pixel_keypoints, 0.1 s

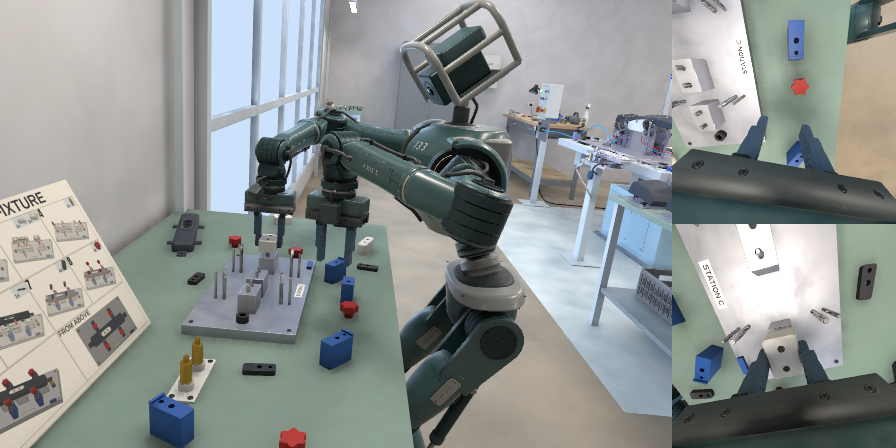R -156 40 1239, -7 96 27, -100 -9 3, 39. L -3 63 1024, -7 96 28, 93 16 -33, 45. Base. Camera 482, 7 -96 -28

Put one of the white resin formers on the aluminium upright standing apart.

R435455502437530503428529501 B500500500
